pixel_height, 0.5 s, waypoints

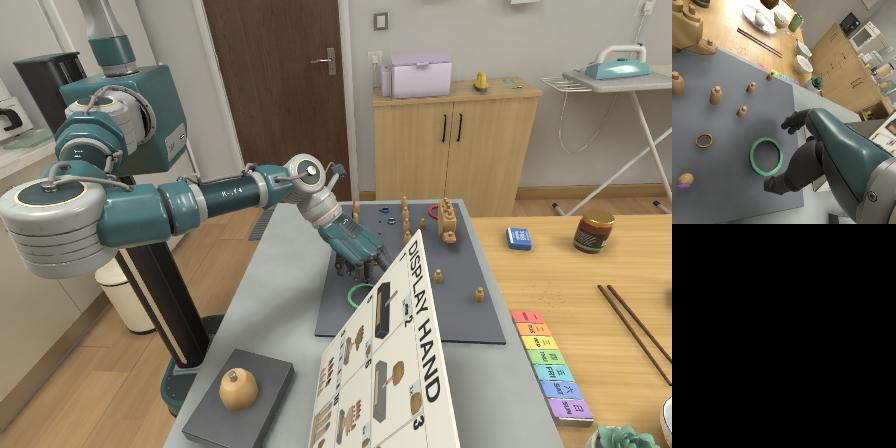R 14 447 482, 0 100 -1, 87 -1 -50, 82, tips 15 -2 124, 24 95 125, 7 95 125, -10 40 66, -21 39 60. Base. Camera 513, -5 55 83, 100 9 0

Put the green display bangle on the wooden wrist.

R363293023499499499501t500500500i500500500m500500500r500500499l500500500 B500500500
